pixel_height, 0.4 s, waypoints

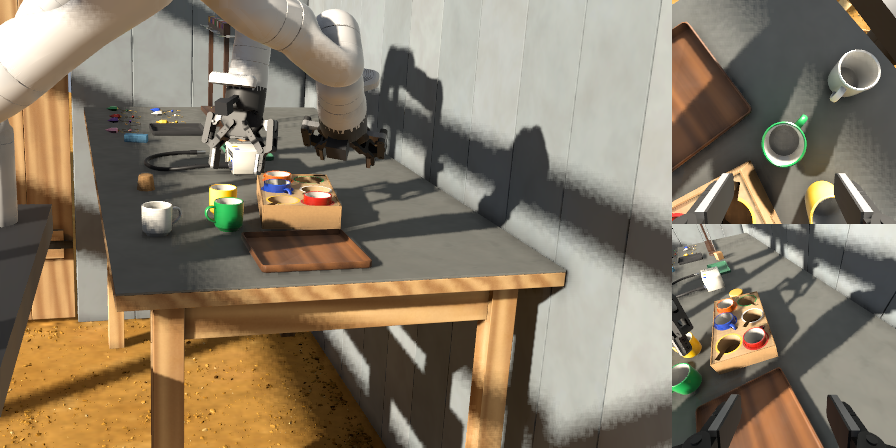R 33 319 1515, 9 64 77, 98 9 -18, 72. L -167 384 1685, -9 97 -24, -93 0 36, 82. Camera 502, 1 28 96, 100 -5 0

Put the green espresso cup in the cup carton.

R345154184 L230170111500506500500
